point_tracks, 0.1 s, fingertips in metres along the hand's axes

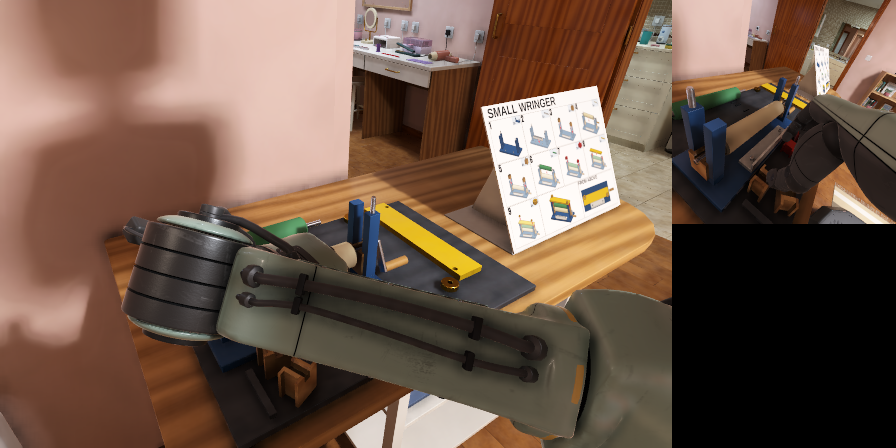R -60 104 518, -15 62 77, 67 -51 55, 34, tips 19 20 149, 19 93 150, 8 52 89, -13 48 79. Base. Camera 474, 2 -86 -51
0: (294.3, 251.1, 0.426)
1: (270.6, 319.5, 0.504)
2: (302.2, 292.9, 0.533)
3 thumb: (0.019, 0.020, 0.149)
4 index: (0.019, 0.093, 0.150)
5 middle: (0.008, 0.052, 0.089)
6 ring: (-0.013, 0.048, 0.079)
base: (0.000, 0.000, 0.000)

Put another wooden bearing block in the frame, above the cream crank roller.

0: (288.2, 255.1, 0.425)
1: (263.2, 326.1, 0.498)
2: (299.2, 304.2, 0.526)
4 index: (0.019, 0.094, 0.150)
5 middle: (0.008, 0.053, 0.090)
